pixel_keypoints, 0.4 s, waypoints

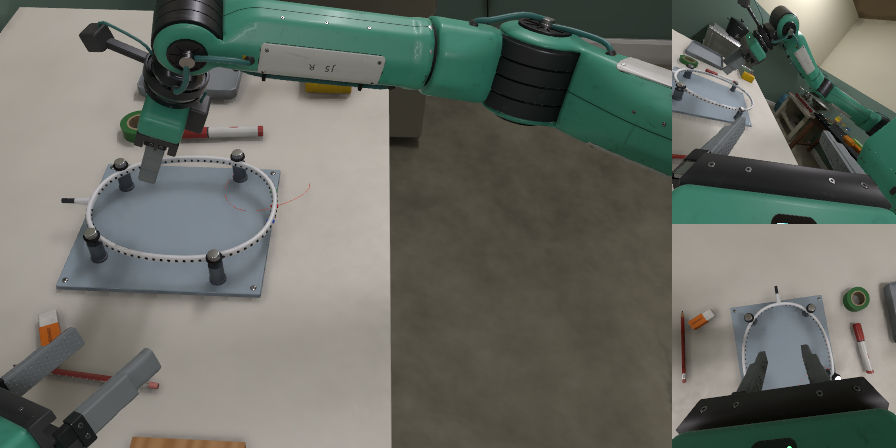R -226 -85 845, -37 54 76, 5 -80 60, 50. L -201 113 589, 56 -54 63, 76 4 -65, 110. Camera 1467, 0 -70 -72

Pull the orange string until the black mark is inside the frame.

R341297503318417511326378493 L148847500311713500230675500
